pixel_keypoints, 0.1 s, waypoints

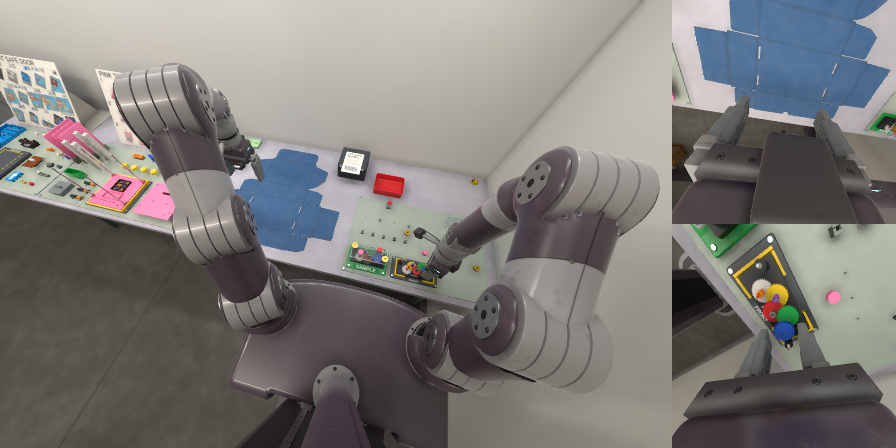R 295 144 709, 0 51 86, 56 -71 42, 38. L -288 -162 715, 0 50 87, 97 21 -12, 94. Base. Camera 753, 0 -50 -87

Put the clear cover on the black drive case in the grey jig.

R616530486596566488602544488 L394378500426428500393418500 B500500500
